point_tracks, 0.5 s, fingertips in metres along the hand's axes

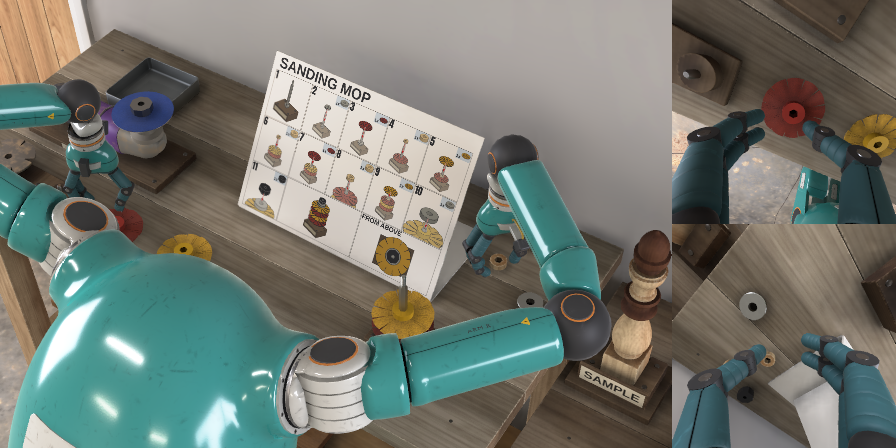R 268 59 1841, 2 67 74, -95 24 -19, 39, tips 0 -29 146, 12 27 146, -12 27 147. L -419 -39 2010, 2 70 72, 98 11 -13, 42, tips 0 30 146, 12 -29 147, -12 -29 147. Base. Camera 1468, -3 -69 -72
0: (504.6, 209.6, 1.752)
1: (514.1, 254.7, 1.847)
2: (481.2, 263.5, 1.835)
3 thumb: (0.000, -0.029, 0.146)
4 index: (0.012, 0.027, 0.146)
5 middle: (-0.012, 0.027, 0.147)
10: (90.0, 151.7, 1.924)
11: (118.5, 203.0, 2.006)
12: (85.6, 199.4, 2.014)
13 thumb: (0.000, 0.030, 0.146)
14 index: (0.012, -0.029, 0.147)
15 middle: (-0.012, -0.029, 0.147)
base: (0.000, 0.000, 0.000)

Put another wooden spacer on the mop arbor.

0: (508.0, 192.9, 1.826)
1: (517.3, 236.1, 1.922)
2: (485.1, 243.4, 1.913)
5 middle: (-0.012, 0.027, 0.146)
10: (89.9, 151.7, 1.924)
11: (118.4, 203.0, 2.006)
12: (85.6, 199.4, 2.015)
14 index: (0.012, -0.030, 0.147)
